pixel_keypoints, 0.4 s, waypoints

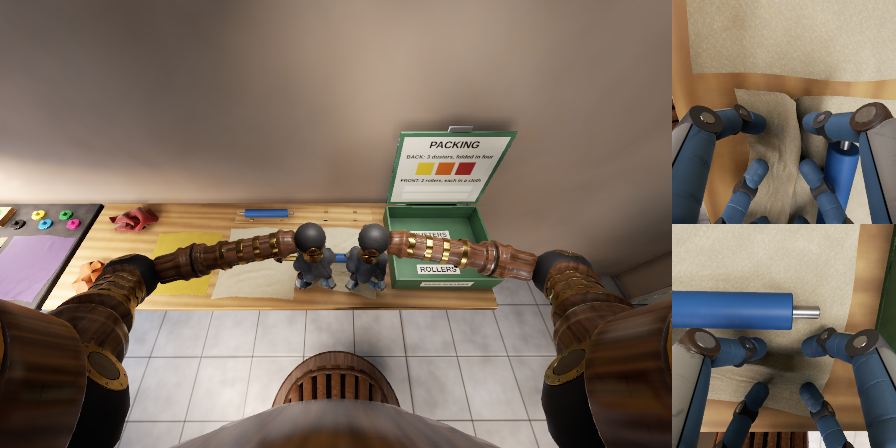R 96 181 906, 0 50 87, 70 62 -35, 58, tips 0 -39 178, 40 0 178, 0 39 177, -38 0 178. L -66 177 908, 0 50 87, -70 -62 35, 61, tips 0 41 178, 39 0 178, 0 -40 178, -39 0 178. Base. Head 0 56. Camera 873, 0 -56 -83

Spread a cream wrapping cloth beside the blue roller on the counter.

R530557499519566497534586502t500505501i494500501m500495501r504500501 L478555501474564498487584502t500496499i494500499m500506499r505500500 B500500500
